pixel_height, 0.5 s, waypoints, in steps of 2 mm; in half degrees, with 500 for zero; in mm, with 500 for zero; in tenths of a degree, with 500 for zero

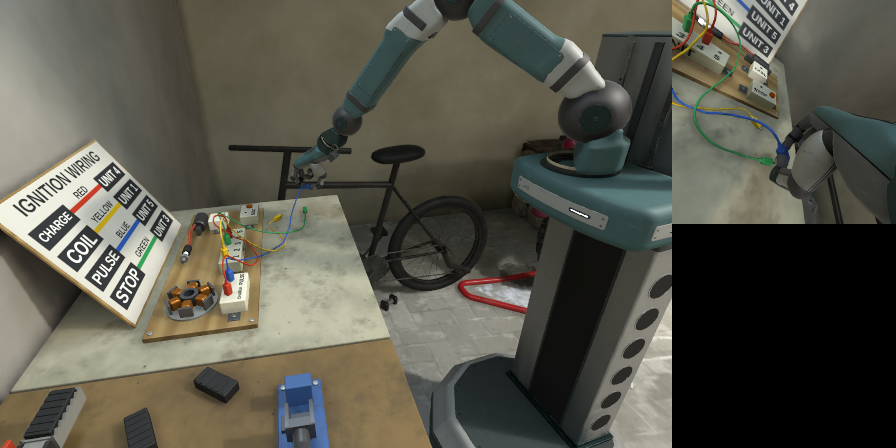R -97 420 1002, -2 100 9, -93 -5 36, 2, tips 17 34 106, 18 58 107, 6 45 63. Base. Camera 1327, -2 47 88, 100 5 0

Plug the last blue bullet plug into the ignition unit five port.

R291183470472531513498t502518490i503484490m500500500 B500500500
